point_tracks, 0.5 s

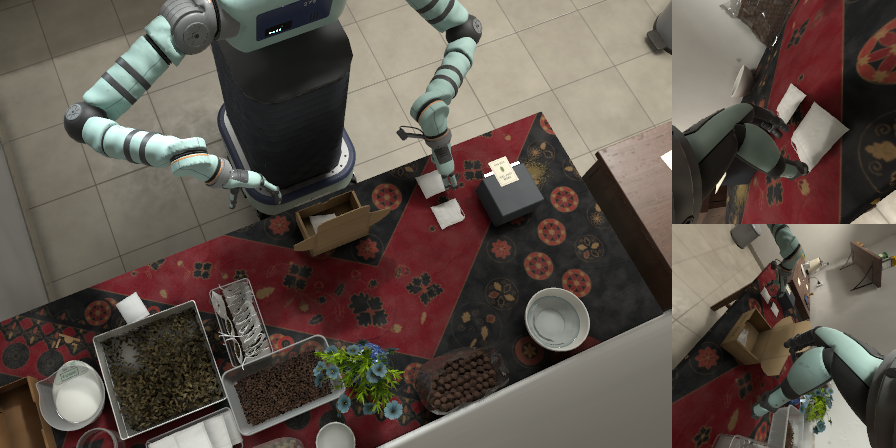R -178 -49 1467, 11 62 78, 99 -17 0, 81, tips 13 -10 103, 18 89 104, 3 90 105. L 275 -123 1707, 17 31 94, -37 -86 35, 50, tips 13 -8 105, 18 -70 106, 3 -71 105. Base. Camera 2318, 4 -35 -94
0: (241.9, 162.7, 1.374)
1: (231.0, 204.4, 1.467)
2: (276.2, 196.5, 1.467)
3: (0.013, -0.010, 0.103)
4: (0.018, 0.089, 0.104)
5: (0.003, 0.090, 0.105)
10: (441.6, 156.2, 1.594)
11: (437.0, 163.6, 1.719)
12: (448.5, 186.5, 1.695)
13: (0.013, -0.008, 0.105)
14: (0.018, -0.070, 0.106)
15: (0.003, -0.071, 0.105)
base: (0.000, 0.000, 0.000)

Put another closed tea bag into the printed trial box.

0: (242.0, 162.7, 1.374)
1: (231.1, 204.4, 1.467)
2: (276.3, 196.5, 1.467)
10: (440.3, 159.7, 1.611)
11: (436.8, 168.9, 1.733)
12: (446.1, 187.3, 1.713)
13: (0.013, -0.013, 0.105)
14: (0.018, -0.061, 0.106)
15: (0.003, -0.062, 0.105)
